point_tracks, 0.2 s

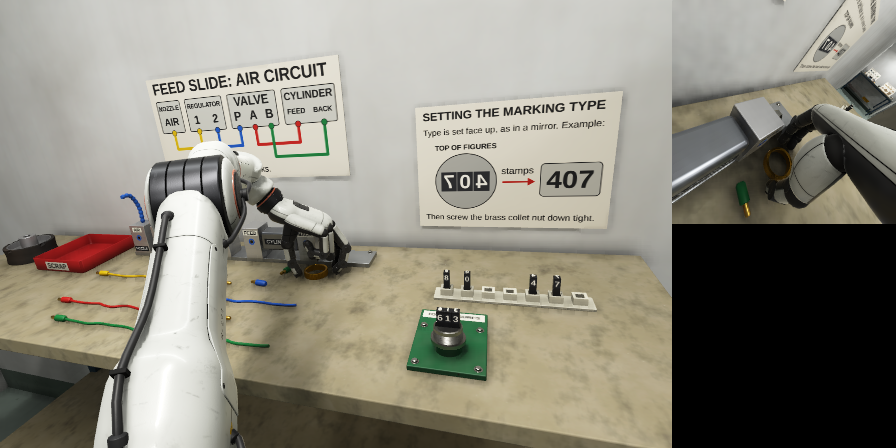R -48 105 1010, 12 93 34, 99 -14 4, 71, tips 22 21 176, 34 113 178, 9 113 178, -14 57 94, -30 56 85. Base. Camera 1331, -11 -94 -33
0: (308.7, 220.0, 0.969)
1: (296.9, 268.6, 1.008)
2: (333.9, 263.3, 1.012)
3: (0.022, 0.021, 0.176)
4: (0.034, 0.113, 0.178)
5: (0.009, 0.113, 0.178)
6: (-0.014, 0.057, 0.094)
7: (-0.030, 0.056, 0.085)
base: (0.000, 0.000, 0.000)

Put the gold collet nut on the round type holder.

0: (308.6, 221.1, 0.970)
1: (298.2, 269.7, 1.009)
2: (332.9, 264.5, 1.012)
3: (0.022, 0.024, 0.176)
4: (0.034, 0.109, 0.178)
5: (0.009, 0.109, 0.178)
6: (-0.014, 0.058, 0.094)
7: (-0.030, 0.056, 0.084)
